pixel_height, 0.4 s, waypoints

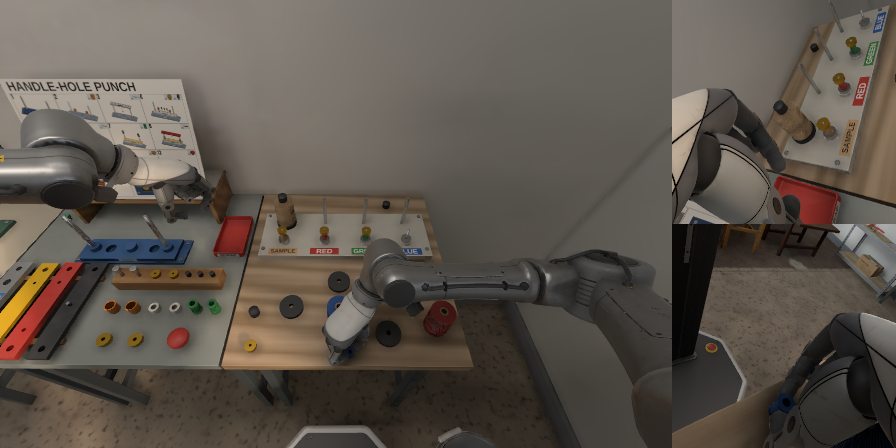R 30 642 200, 8 99 -12, -82 0 -57, 3, tips 17 37 122, 19 65 123, 7 47 73, -11 44 65. L -298 426 414, 0 100 0, -71 0 -71, 12, tips 16 -31 122, 18 -71 123, 7 -47 80, -11 -43 71. Base. Head 0 48. Camera 649, 0 74 67, 100 0 0

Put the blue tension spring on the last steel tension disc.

R349351012500500500497t500504499i500496498m500501497r500502497 L193211223500500500501t500500500i500500500m499500500r500500499 B500500500
